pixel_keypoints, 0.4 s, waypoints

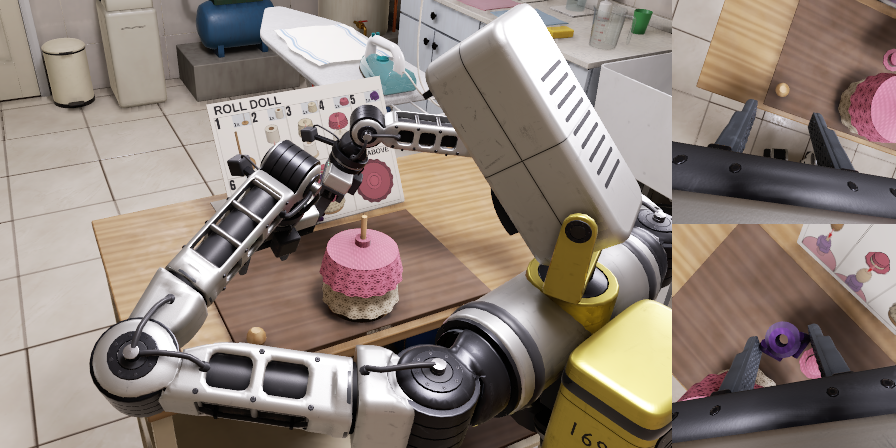R -41 -25 1251, -46 71 53, 11 -55 83, 53. L -109 51 957, -25 56 79, 84 -28 47, 58. Camera 800, 2 -84 -55

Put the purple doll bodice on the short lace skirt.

R522376417485455442504434432 L441481500
